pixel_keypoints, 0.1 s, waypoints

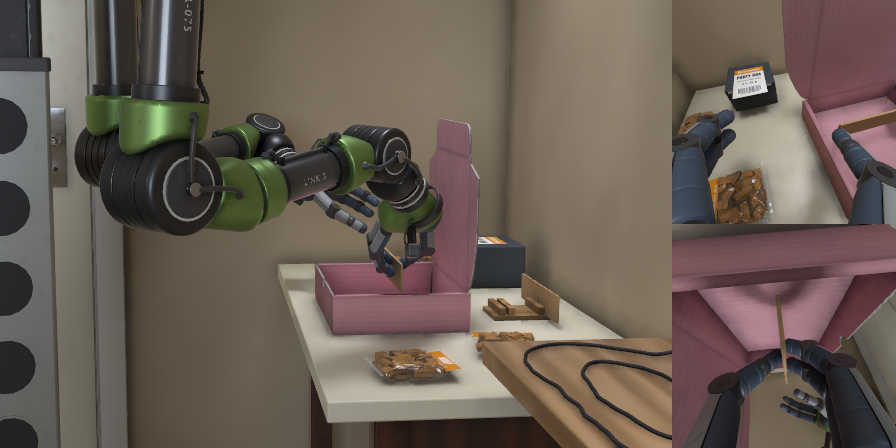R 88 58 1534, -14 66 73, -99 -3 -17, 0, tips 0 -9 145, 12 8 146, -12 8 146. L 47 -14 1764, 86 51 1, -16 29 -94, 107, tips 0 63 146, 12 -61 147, -12 -61 147. Base. Camera 366, 1 -99 -14

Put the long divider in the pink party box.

R572508503563588503551587503t500505497i500496498m500496498 L468431500521500501532471499t500500500i500500500m500500500 B500500500
